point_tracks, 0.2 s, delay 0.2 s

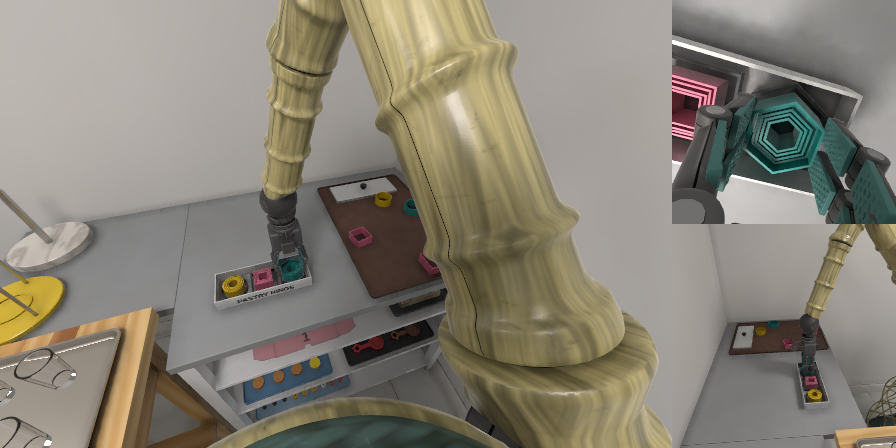R -132 117 759, 1 76 65, 95 -21 23, 57. Base. Head -24 41. Camera 1479, 0 -75 -66
0: (284.1, 232.7, 0.681)
1: (276.4, 266.3, 0.750)
2: (302.5, 259.9, 0.768)
base: (0.000, 0.000, 0.000)
head: (-0.418, 0.715)

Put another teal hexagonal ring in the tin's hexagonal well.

0: (284.4, 235.0, 0.686)
1: (274.2, 268.9, 0.753)
2: (305.2, 261.1, 0.774)
